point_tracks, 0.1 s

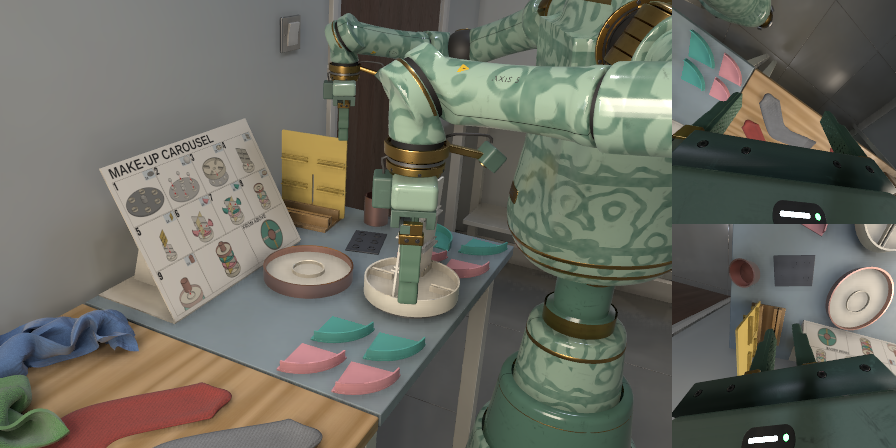R 16 -201 1512, -2 92 39, -2 39 -92, 24. L 84 50 793, -2 91 41, -10 40 -91, 110. Base. Camera 1440, 3 -92 -40
0: (343.6, 77.5, 1.465)
1: (342.5, 129.3, 1.532)
2: (342.3, 134.7, 1.492)
10: (414.3, 168.0, 0.744)
11: (406.9, 293.9, 0.734)
12: (407.4, 241.8, 0.853)
base: (0.000, 0.000, 0.000)

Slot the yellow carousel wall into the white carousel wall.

0: (331.2, 74.1, 1.516)
1: (332.3, 124.3, 1.584)
2: (327.8, 129.3, 1.545)
10: (414.4, 167.9, 0.745)
11: (407.0, 293.8, 0.734)
12: (407.5, 241.8, 0.853)
